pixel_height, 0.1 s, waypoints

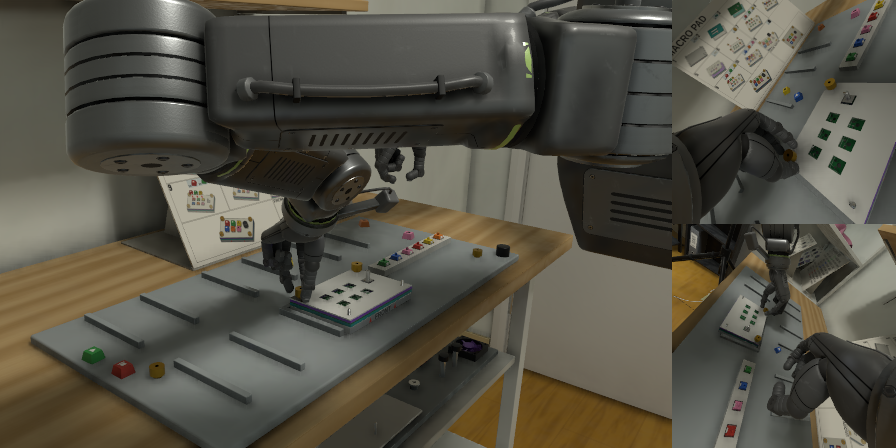R 104 222 929, 0 100 0, -84 0 -53, 11, tips 15 23 90, 14 56 91, 6 36 62, -8 34 55, -18 33 50. L -36 312 729, 0 100 0, 45 0 -89, 16, tips 12 -23 105, 24 -50 106, 3 -54 105, -8 -35 52, -19 -34 48. Base. Camera 361, 1 30 95, 100 -3 0

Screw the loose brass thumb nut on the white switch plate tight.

R399182139t500500500i500501500m500500500l500500500 L301286049500500500485t504488498i493504499m500511499r500500500l500500500 B501501499
